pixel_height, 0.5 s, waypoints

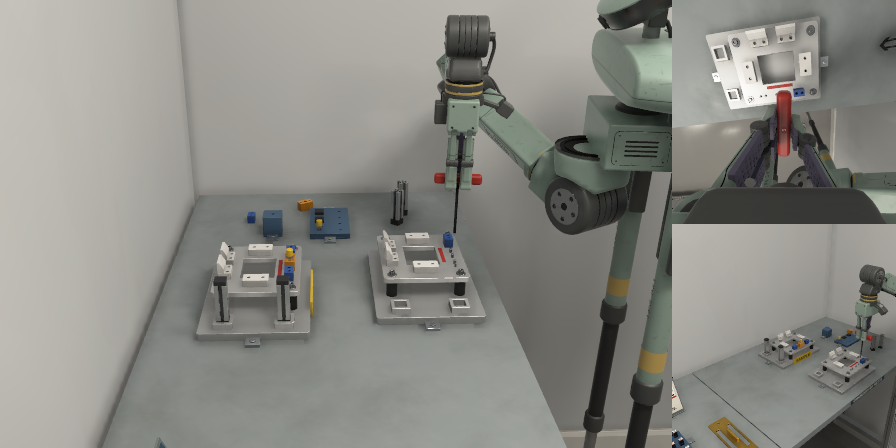R 212 467 1260, 0 100 -1, 12 1 99, 14. Base. Camera 669, 0 40 92, 100 1 0

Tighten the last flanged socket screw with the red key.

R452171189501463500486 B500500500
